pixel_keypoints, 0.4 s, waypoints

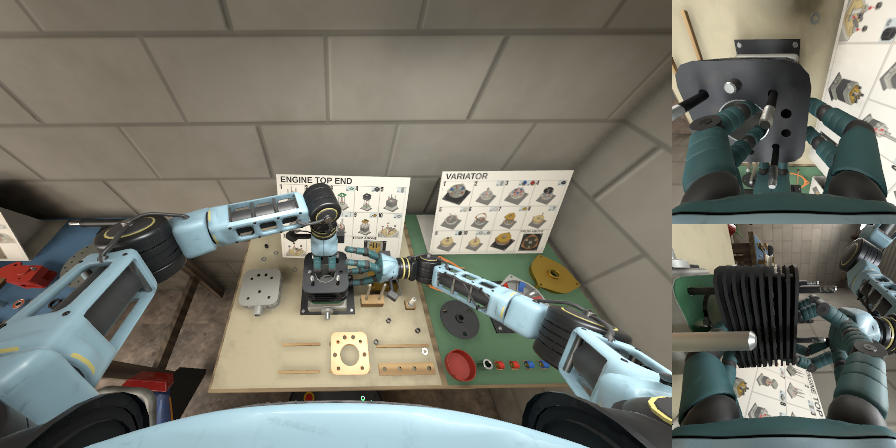R 34 121 622, -100 -2 -1, 2 -62 -79, 112, tips 19 -63 132, 19 66 131, -19 66 131, -19 -64 132. L -28 101 628, 1 63 77, 0 -77 63, 43, tips 18 29 130, 19 -30 131, -19 -30 131, -19 29 131. Base. Head 0 52. Camera 1526, 0 -62 -79

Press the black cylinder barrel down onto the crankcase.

R554565503510576490514549514t500511503i500500500m500500500r500508502 L487510489489539481489561494t500468486i500546476m500546476r500454476 B500500500
